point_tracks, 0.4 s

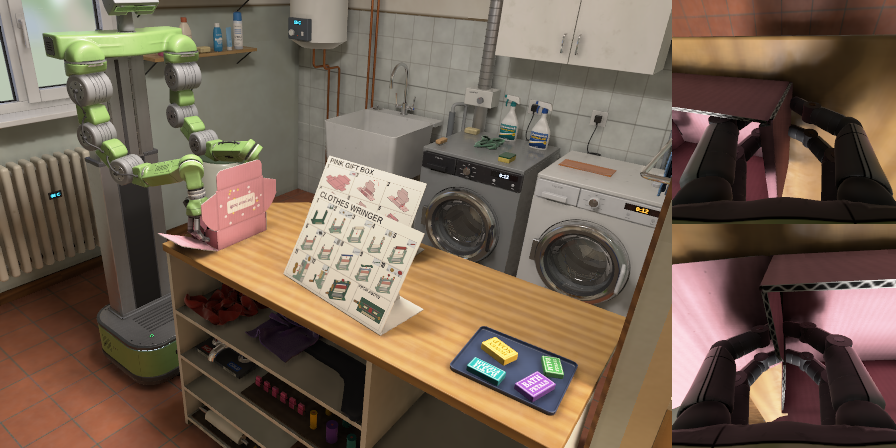R -456 50 1877, 14 95 29, 65 -30 70, 0, tips 19 -8 142, 18 4 141, -18 5 141, -18 -7 142. L -350 -29 2057, -12 97 22, 62 -10 77, 7, tips 18 13 143, 18 -10 142, -18 -10 143, -18 12 143. Base. Camera 1739, 4 -90 -43
0: (198.4, 204.7, 1.842)
1: (203.2, 238.2, 1.870)
2: (207.8, 236.4, 1.884)
3: (0.019, -0.008, 0.142)
4: (0.018, 0.004, 0.141)
5: (-0.018, 0.005, 0.141)
6: (-0.018, -0.007, 0.142)
10: (246.9, 185.0, 2.030)
11: (247.0, 215.2, 2.067)
12: (241.7, 215.9, 2.046)
13: (0.018, 0.013, 0.143)
14: (0.018, -0.010, 0.142)
15: (-0.018, -0.010, 0.143)
16: (-0.018, 0.012, 0.143)
base: (0.000, 0.000, 0.000)

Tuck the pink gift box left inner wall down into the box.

0: (198.4, 206.2, 1.845)
1: (203.2, 239.7, 1.872)
2: (207.8, 237.8, 1.886)
3: (0.019, 0.012, 0.130)
4: (0.018, -0.024, 0.121)
5: (-0.018, -0.025, 0.120)
6: (-0.018, 0.024, 0.120)
10: (249.5, 184.2, 2.039)
11: (246.8, 214.8, 2.065)
12: (243.0, 214.8, 2.049)
13: (0.018, 0.004, 0.141)
14: (0.018, 0.001, 0.138)
15: (-0.018, 0.006, 0.136)
16: (-0.018, -0.004, 0.137)
